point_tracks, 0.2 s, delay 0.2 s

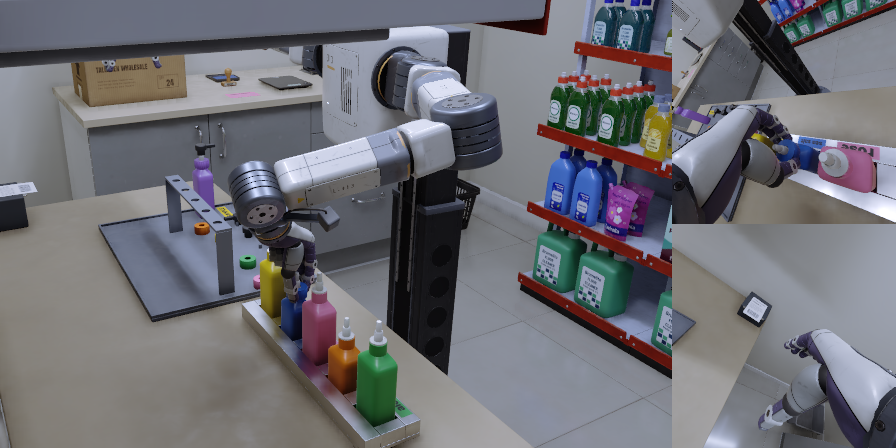R -503 -395 1717, -1 92 39, -90 16 -40, 96, tips 15 -12 123, 21 106 124, 4 106 125, -13 107 122, -28 104 102. L -65 104 1114, -3 92 39, -35 35 -87, 23, tips 20 -28 124, 24 -67 125, 6 -65 125, -11 -42 56, -22 -42 51. Base. Camera 640, 1 -92 -39
0: (127.7, 14.1, 1.670)
1: (156.2, 62.7, 1.740)
2: (108.6, 65.7, 1.694)
3: (0.015, -0.012, 0.123)
4: (0.021, 0.106, 0.124)
5: (0.004, 0.106, 0.125)
6: (-0.013, 0.107, 0.122)
7: (-0.028, 0.104, 0.102)
10: (295.4, 218.9, 1.067)
11: (289.6, 293.5, 1.096)
12: (300.1, 282.0, 1.132)
13: (0.020, -0.028, 0.124)
14: (0.024, -0.067, 0.125)
15: (0.006, -0.065, 0.125)
16: (-0.011, -0.042, 0.056)
17: (-0.022, -0.042, 0.051)
base: (0.000, 0.000, 0.000)

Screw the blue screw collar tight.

0: (127.7, 14.2, 1.670)
1: (156.1, 62.8, 1.741)
2: (108.5, 65.8, 1.694)
10: (295.2, 218.8, 1.068)
11: (290.6, 291.0, 1.103)
12: (298.8, 284.0, 1.126)
13: (0.008, -0.057, 0.112)
14: (0.022, -0.051, 0.120)
15: (0.006, -0.054, 0.120)
16: (-0.011, -0.043, 0.056)
17: (-0.021, -0.042, 0.051)
